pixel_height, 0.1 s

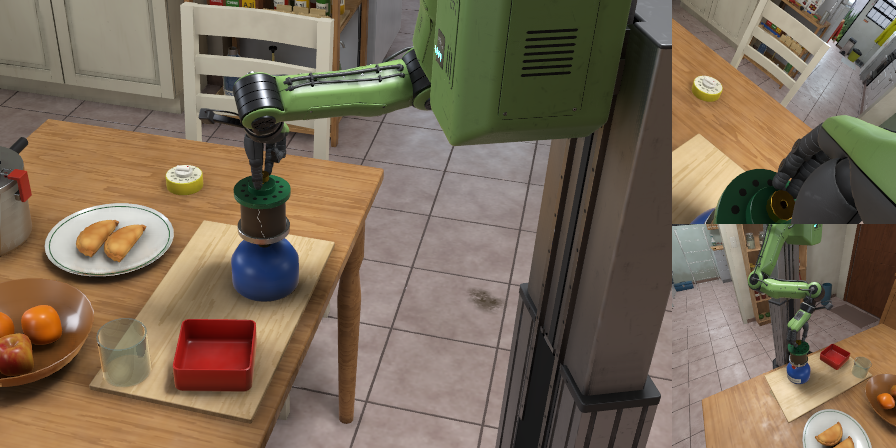R -120 837 1378, -4 100 0, 12 0 99, 32, tips 15 24 124, 23 71 125, 7 70 125, -10 40 66. Base. Camera 1086, 1 56 83, 100 -1 0

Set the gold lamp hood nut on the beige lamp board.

R261173249502522507492t500504500i500498500m500495500r500500501 B500500500
